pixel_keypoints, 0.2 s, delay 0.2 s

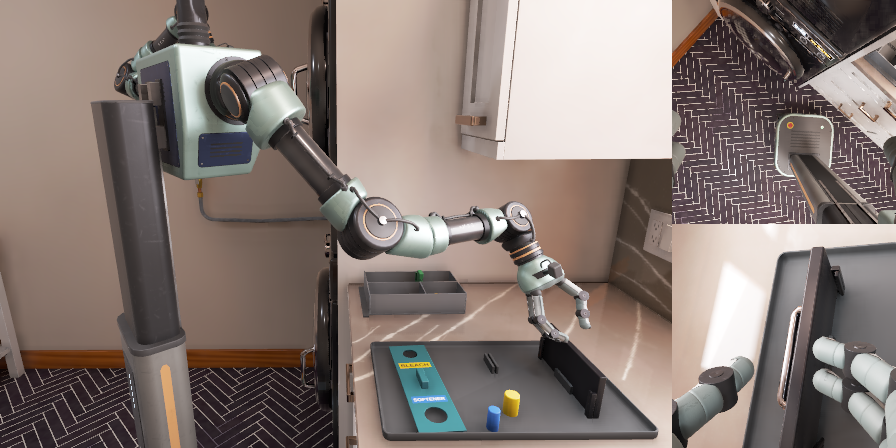R 455 202 800, 43 88 -22, -90 42 -10, 38, tips 0 -28 146, 12 27 147, -12 27 147. L -334 -389 1251, 31 87 38, 61 12 -78, 126, tips 0 75 145, 12 -74 147, -12 -74 147. Base. Camera 536, -1 -96 -27

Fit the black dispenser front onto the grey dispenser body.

R698586502741661500721678502t500505500i500495500m500495500 L373247500 B500500500
